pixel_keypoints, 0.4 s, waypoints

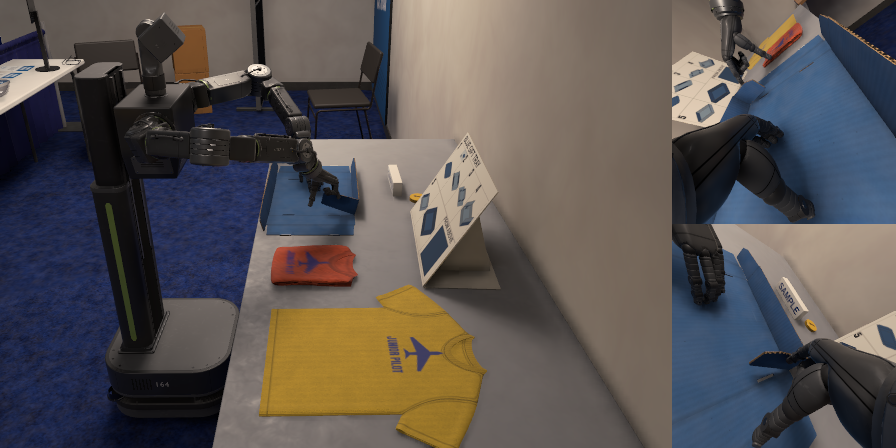R -34 -73 1748, 0 89 46, 83 -25 49, 61, tips 12 -11 103, 13 88 104, 5 37 63, -8 34 56, -18 33 50. L -99 -133 1973, 1 90 44, -42 -40 82, 81, tips 13 8 103, 18 -90 104, 3 -90 105, -10 -90 103, -24 -88 86. Base. Camera 808, 1 -89 -46

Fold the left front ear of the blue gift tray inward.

R492404516481464515502454516t500500501i501500500m500500500r500500500l500499500 L470395503464437503476453504t505499500i500499500m497501502l500500500 B500500500
